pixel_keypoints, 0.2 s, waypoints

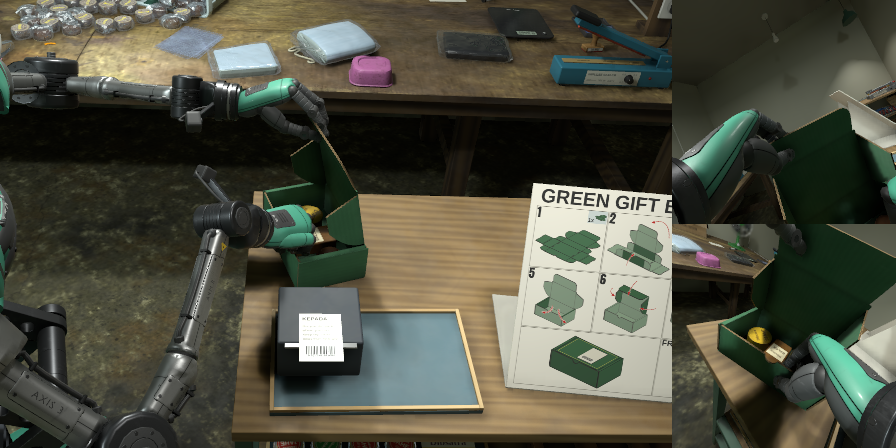R -82 37 1163, -3 51 86, 85 -44 29, 0, tips 17 38 123, 17 50 124, 7 45 63, -10 43 56, -22 42 50. L -30 -151 1137, 75 59 30, -66 64 39, 0, tips 19 -42 123, 24 -56 126, 5 -51 124, -13 -49 122, -27 -50 109. Base. Camera 1639, 6 -77 -64

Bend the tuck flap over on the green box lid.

R448481506445541505456533505t502530485i506473483m500500500r500500500l500500500 L416312507475375502482361500t500471485i495521490m500508496r500500500l500499500 B500500500
